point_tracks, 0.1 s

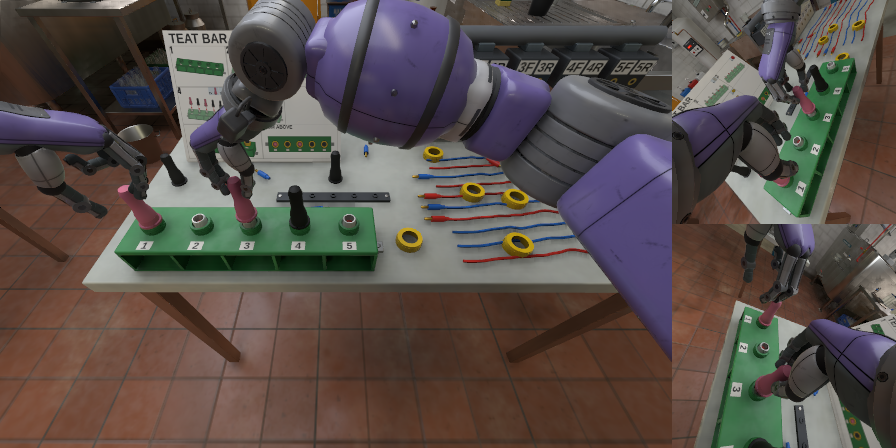R -157 -58 410, 0 65 76, -92 -29 25, 18, tips 15 28 125, 23 62 125, 7 61 125, -10 40 64. L -289 -34 344, 0 64 77, -65 58 -49, 32, tips 15 -23 125, 23 -70 125, 6 -71 125, -10 -40 66. Base. Head 0 50. Camera 1243, 0 -64 -77
0: (205.7, 111.8, 0.318)
1: (245.0, 189.4, 0.405)
2: (224.8, 183.1, 0.415)
3: (0.015, 0.028, 0.125)
4: (0.023, 0.062, 0.125)
5: (0.007, 0.061, 0.125)
6: (-0.010, 0.040, 0.064)
10: (35.7, 107.3, 0.252)
11: (93.4, 207.9, 0.331)
12: (135.6, 186.7, 0.357)
13: (0.015, -0.023, 0.125)
14: (0.023, -0.070, 0.125)
15: (0.006, -0.071, 0.125)
16: (-0.010, -0.040, 0.066)
base: (0.000, 0.000, 0.000)
head: (0.000, 0.871)

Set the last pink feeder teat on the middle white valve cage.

0: (210.5, 124.1, 0.331)
1: (247.1, 196.7, 0.418)
2: (228.5, 190.7, 0.427)
3: (0.015, 0.030, 0.124)
5: (0.007, 0.059, 0.125)
6: (-0.010, 0.040, 0.065)
10: (35.6, 107.1, 0.252)
11: (93.4, 207.8, 0.331)
12: (135.6, 186.6, 0.357)
16: (-0.010, -0.040, 0.065)
